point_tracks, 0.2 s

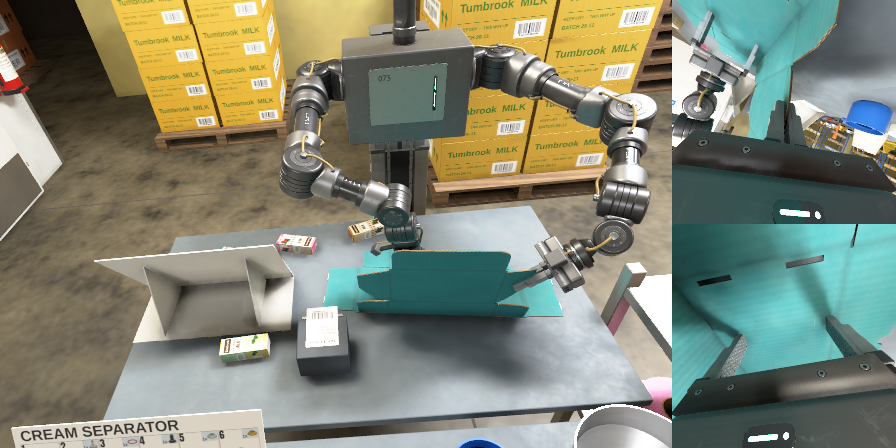R 223 163 1175, 30 75 60, 6 -64 77, 110. L 409 136 960, -79 51 35, 24 77 -59, 3. Base. Camera 1685, -9 -77 -63
0: (407.4, 251.5, 1.103)
1: (418.0, 300.6, 1.125)
2: (413.8, 265.5, 1.225)
10: (569.1, 257.7, 0.919)
11: (519.4, 287.6, 0.953)
12: (514.4, 278.8, 0.967)
base: (0.000, 0.000, 0.000)

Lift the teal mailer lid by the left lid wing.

0: (407.2, 255.3, 1.113)
1: (417.9, 303.9, 1.135)
2: (413.4, 268.7, 1.234)
10: (567.7, 255.7, 0.925)
11: (517.0, 283.0, 0.970)
12: (513.5, 274.4, 0.987)
